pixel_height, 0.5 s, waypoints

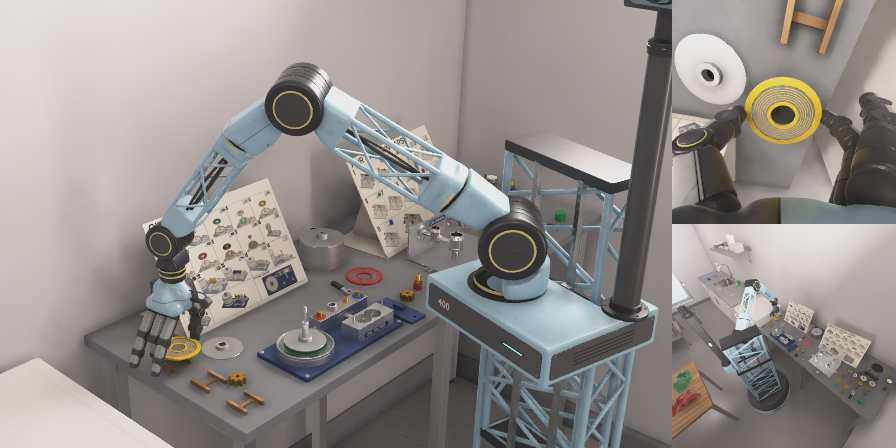R -356 1159 1878, 0 100 0, -54 0 -84, 97, tips 0 -63 176, 30 104 172, 0 57 178, -30 108 170. Base. Camera 1209, 0 41 91, 100 -1 0

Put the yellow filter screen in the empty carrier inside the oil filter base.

R224313128499512500486t500511500i500491504m500484499r500495502 B501500500
